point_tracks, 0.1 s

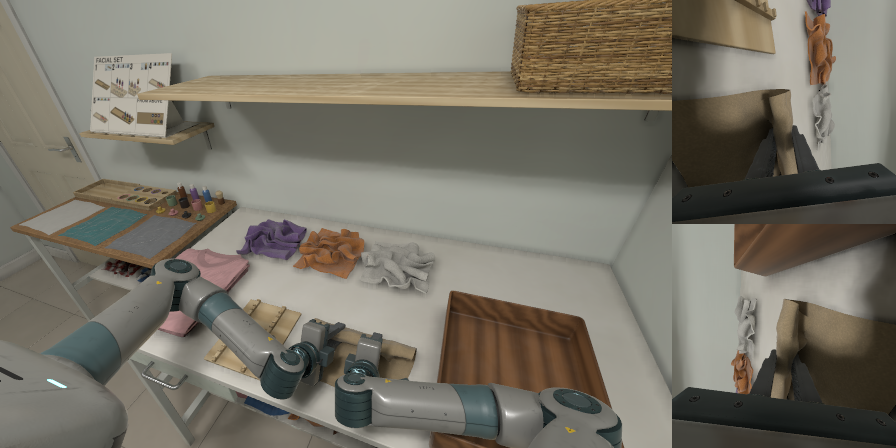R 103 306 810, 27 -2 96, -14 99 6, 25. L 8 291 845, 43 1 90, 14 -99 -5, 26. Base. Camera 1533, -7 -84 -54
0: (367.1, 363.5, 0.695)
1: (376.4, 334.1, 0.809)
2: (373.8, 351.0, 0.811)
10: (316.3, 347.5, 0.737)
11: (339.1, 323.6, 0.844)
12: (336.7, 340.2, 0.846)
base: (0.000, 0.000, 0.000)

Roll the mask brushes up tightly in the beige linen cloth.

0: (367.1, 363.6, 0.694)
1: (376.2, 335.0, 0.809)
2: (373.9, 350.1, 0.811)
10: (316.3, 346.9, 0.735)
11: (339.5, 320.4, 0.842)
12: (336.3, 342.5, 0.846)
